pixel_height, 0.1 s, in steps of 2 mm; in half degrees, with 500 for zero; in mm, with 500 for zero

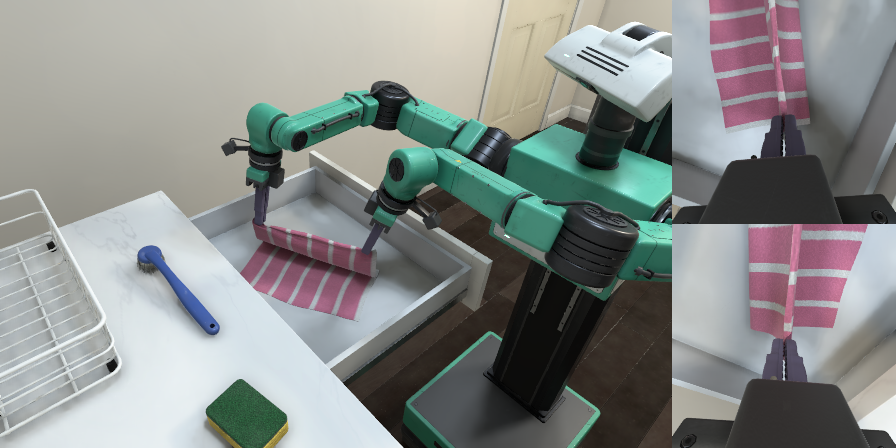R -168 616 810, -16 99 -5, -37 -10 -93, 2. L 69 616 713, -27 94 19, 39 -7 92, 2. Camera 1500, 0 62 79, 100 0 0

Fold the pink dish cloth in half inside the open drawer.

R255232429500501509498 L363262429497500497502
